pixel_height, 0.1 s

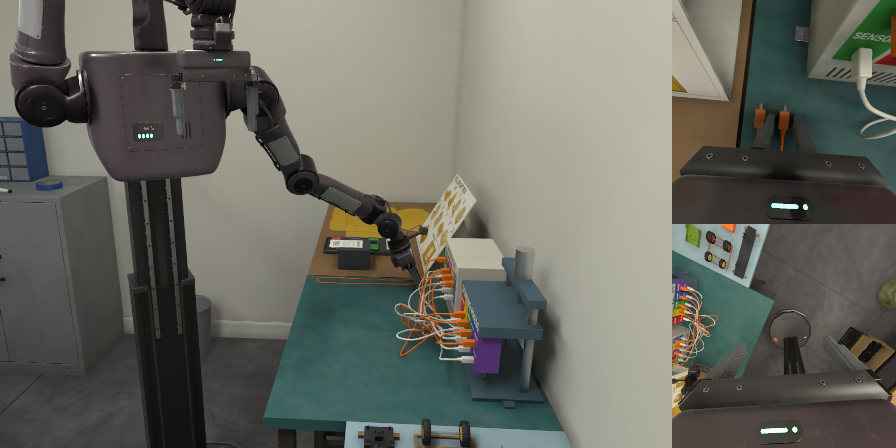R -199 115 935, 0 100 0, -89 0 -45, 110. L 267 690 1631, 47 88 -3, -6 0 -100, 26. Base. Camera 706, 0 29 96, 100 0 0

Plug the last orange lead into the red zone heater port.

R217125591 L417280016500500500474 B500500500
